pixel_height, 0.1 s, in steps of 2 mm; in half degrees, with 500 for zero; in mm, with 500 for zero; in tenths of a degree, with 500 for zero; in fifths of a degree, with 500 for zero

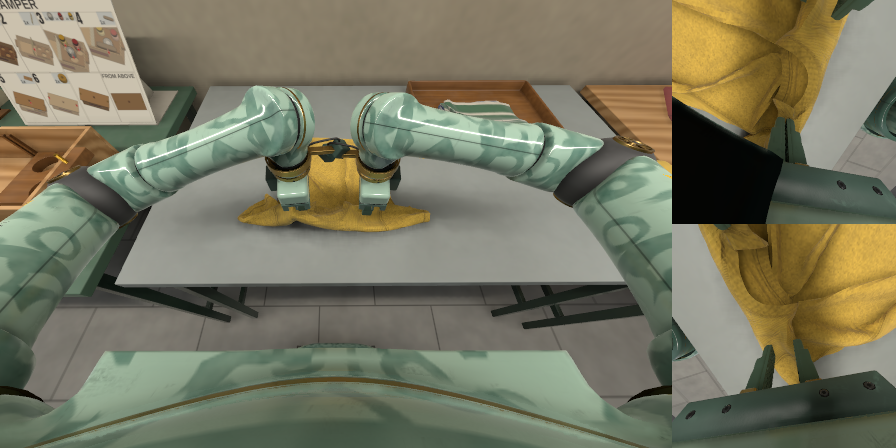R 68 401 281, 1 100 10, 6 -10 99, 27. L -72 392 273, 1 100 9, 10 9 -99, 1. Base. Head 0 60. Camera 1272, 0 87 50, 100 0 0

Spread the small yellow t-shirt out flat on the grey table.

R366204432500499500513 L301203440500500500501 B500500500
